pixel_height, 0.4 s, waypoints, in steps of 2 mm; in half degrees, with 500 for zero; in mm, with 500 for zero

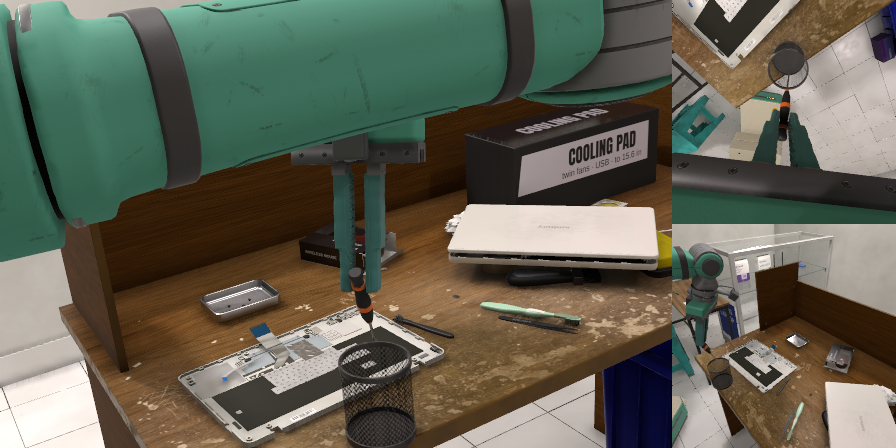R -8 361 777, -7 96 -28, 97 0 -24, 15. Camera 1323, -3 36 93, 100 9 0

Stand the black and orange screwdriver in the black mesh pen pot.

R366320454500500500490
